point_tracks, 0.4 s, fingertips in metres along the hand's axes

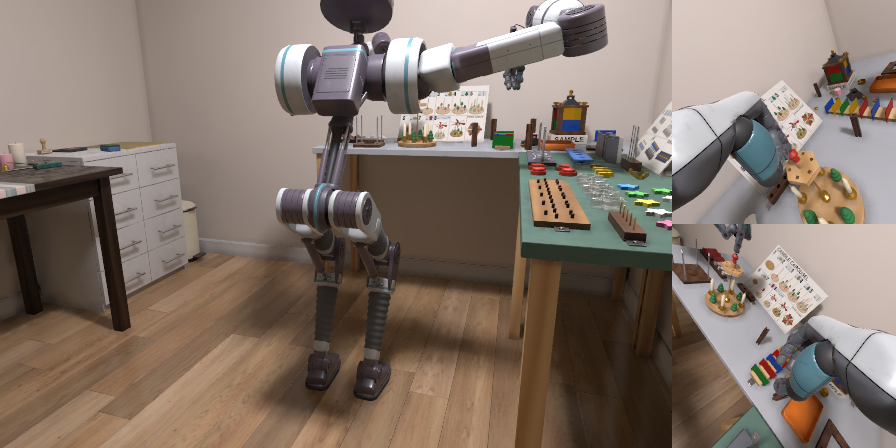R 695 -541 1845, 2 97 26, -10 -26 96, 24, tips 21 36 153, 34 80 154, 9 80 154. L 363 -611 2126, 30 89 35, -77 44 -46, 0, tips 30 -55 100, 26 -59 154, 8 -54 93. Base. Camera 1032, -2 -97 -26
0: (516.3, 51.1, 1.814)
1: (516.4, 83.6, 1.823)
2: (511.1, 83.9, 1.866)
3 thumb: (0.021, 0.036, 0.153)
4 index: (0.034, 0.080, 0.154)
5 middle: (0.009, 0.080, 0.154)
10: (409.5, 59.6, 2.084)
11: (414.5, 87.3, 2.122)
12: (417.6, 85.9, 2.131)
13 thumb: (0.030, -0.055, 0.100)
14 index: (0.026, -0.059, 0.154)
15 middle: (0.008, -0.054, 0.093)
base: (0.000, 0.000, 0.000)

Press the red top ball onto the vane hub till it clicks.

0: (516.3, 51.0, 1.814)
1: (516.4, 83.6, 1.823)
2: (511.1, 83.9, 1.866)
4 index: (0.034, 0.081, 0.154)
5 middle: (0.009, 0.081, 0.154)
10: (409.7, 60.4, 2.085)
11: (414.7, 88.1, 2.123)
12: (417.7, 86.7, 2.132)
13 thumb: (0.031, -0.055, 0.100)
14 index: (0.026, -0.058, 0.154)
15 middle: (0.008, -0.054, 0.094)
